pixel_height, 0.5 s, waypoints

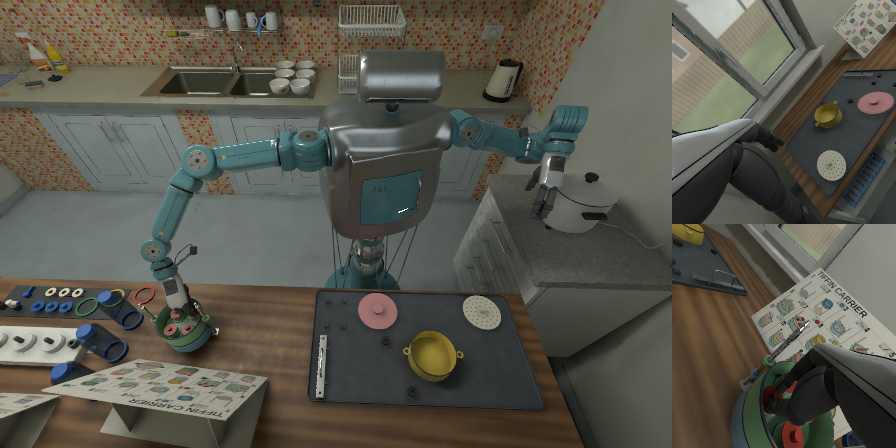R -459 878 434, 4 100 0, 35 -1 -94, 2, tips 15 34 124, 16 58 125, 7 45 63. L 552 589 618, 0 100 0, 24 0 97, 96, tips 15 12 123, 21 -106 124, 4 -106 125. Base. Camera 991, 0 74 67, 100 0 0

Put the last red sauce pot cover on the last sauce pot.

R191310106501500499498t501506498i501494498m500500500 L531200401 B500500500
